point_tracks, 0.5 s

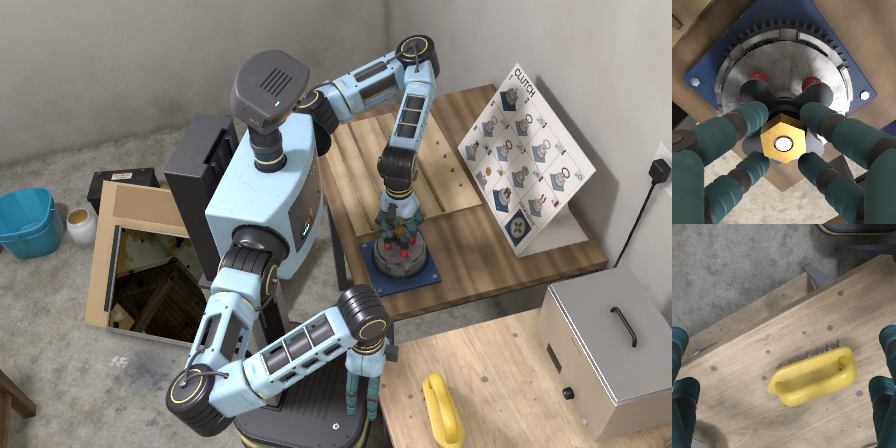R 62 279 1183, 8 64 76, 26 -75 61, 112, tips 19 -66 131, 19 66 131, -19 66 131, -19 -66 131. L 152 14 1552, 9 65 76, 88 31 -36, 18, tips 18 17 131, 19 -17 131, -19 -17 131, -19 17 131. Base. Camera 1335, -8 -65 -76
0: (365.9, 343.8, 1.092)
1: (360.6, 410.7, 1.143)
2: (377.1, 345.6, 1.223)
3: (0.019, -0.066, 0.131)
4: (0.019, 0.066, 0.131)
5: (-0.019, 0.066, 0.131)
6: (-0.019, -0.066, 0.131)
10: (398.3, 194.4, 1.462)
11: (406.3, 231.3, 1.545)
12: (391.5, 226.3, 1.559)
13: (0.018, 0.017, 0.131)
14: (0.019, -0.017, 0.131)
15: (-0.019, -0.017, 0.131)
16: (-0.019, 0.017, 0.131)
base: (0.000, 0.000, 0.000)

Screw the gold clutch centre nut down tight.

0: (365.9, 343.7, 1.092)
1: (360.6, 410.7, 1.143)
2: (377.1, 345.6, 1.223)
10: (398.2, 194.2, 1.463)
11: (402.7, 226.9, 1.556)
12: (395.0, 230.7, 1.550)
13: (0.018, 0.009, 0.131)
14: (0.019, -0.008, 0.132)
15: (-0.019, -0.009, 0.131)
16: (-0.019, 0.009, 0.131)
